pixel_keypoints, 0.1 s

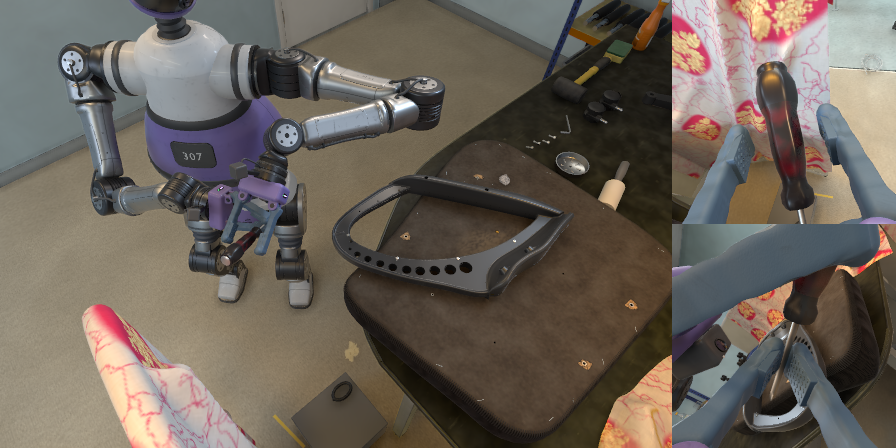R -145 -4 884, 92 30 -25, -12 83 54, 3. L -171 32 814, -33 94 -7, -92 -31 26, 55. Camera 983, -3 -59 -81

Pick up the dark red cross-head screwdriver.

R379476504428496507427507501 L427435489391517499427534503
